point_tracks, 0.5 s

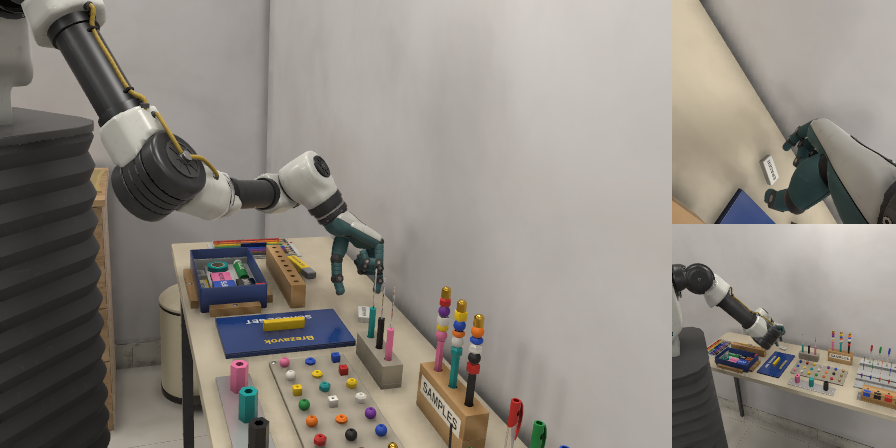R 41 114 1146, 3 100 -10, 90 2 43, 39, tips 15 10 125, 16 84 125, 6 43 74, -10 41 66, -21 39 59. Base. Camera 494, 5 -95 -29
0: (355.9, 219.9, 1.158)
1: (343.4, 286.2, 1.134)
2: (372.1, 285.4, 1.159)
3: (0.015, 0.010, 0.125)
4: (0.016, 0.084, 0.125)
5: (0.006, 0.043, 0.074)
6: (-0.010, 0.041, 0.066)
7: (-0.021, 0.039, 0.059)
base: (0.000, 0.000, 0.000)

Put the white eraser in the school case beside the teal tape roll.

0: (354.9, 220.1, 1.127)
1: (349.8, 289.7, 1.117)
2: (364.5, 282.4, 1.169)
3: (0.015, 0.009, 0.124)
5: (0.007, 0.043, 0.074)
